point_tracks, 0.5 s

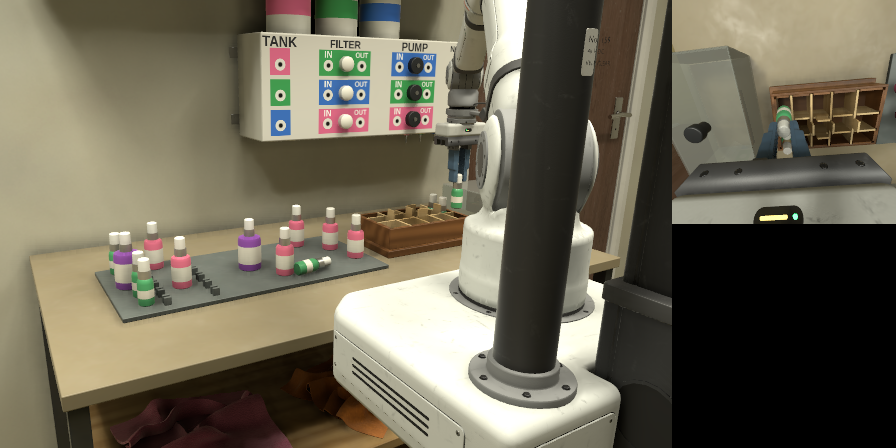R 277 -109 1287, -1 97 26, -86 12 -49, 17. Base. Camera 382, 2 -96 -26
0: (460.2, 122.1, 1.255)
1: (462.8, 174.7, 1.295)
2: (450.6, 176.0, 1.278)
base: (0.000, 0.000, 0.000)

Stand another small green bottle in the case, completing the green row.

0: (459.2, 136.0, 1.263)
1: (459.1, 188.3, 1.299)
2: (452.4, 189.1, 1.289)
